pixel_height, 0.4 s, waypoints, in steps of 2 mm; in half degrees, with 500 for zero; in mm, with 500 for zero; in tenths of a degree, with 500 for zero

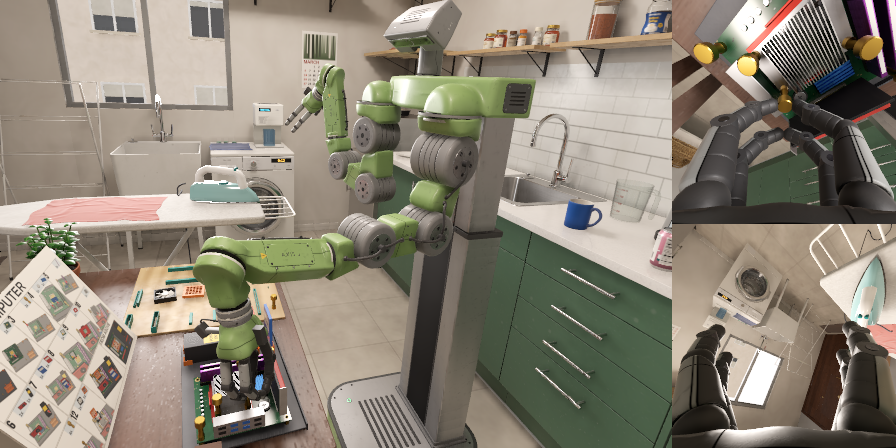R -128 150 1649, -45 62 64, -54 39 -75, 126, tips 18 -74 147, 18 74 147, -18 74 147, -18 -74 147. L -127 540 589, 19 98 -4, 33 -3 94, 13, tips 18 15 147, 18 -14 146, -18 -7 143, -18 7 143. Base. Camera 1381, 1 34 94, 100 -4 0

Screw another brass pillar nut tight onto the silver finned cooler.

Rt500500500m500500500r500500500 L246392420500612500487t500489496i500514494m500505498r500495498 B500500500
